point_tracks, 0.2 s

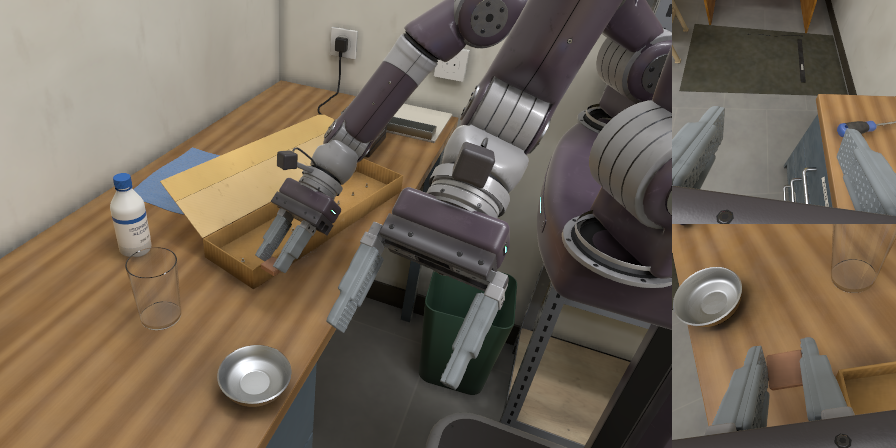R -97 53 836, -52 84 -14, -77 -39 50, 29. L 48 96 435, -47 86 -21, -84 -35 42, 93. Camera 615, 6 -82 -57
0: (313.3, 192.9, 0.852)
1: (284.2, 263.8, 0.824)
2: (261.9, 250.6, 0.848)
10: (455.7, 214.8, 0.461)
11: (336.0, 311.9, 0.459)
12: (458.7, 373.4, 0.412)

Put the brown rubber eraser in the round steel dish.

0: (317.1, 207.7, 0.809)
1: (284.3, 281.6, 0.782)
2: (265.3, 269.9, 0.802)
10: (455.8, 214.9, 0.461)
11: (335.9, 311.9, 0.459)
12: (458.6, 373.6, 0.412)
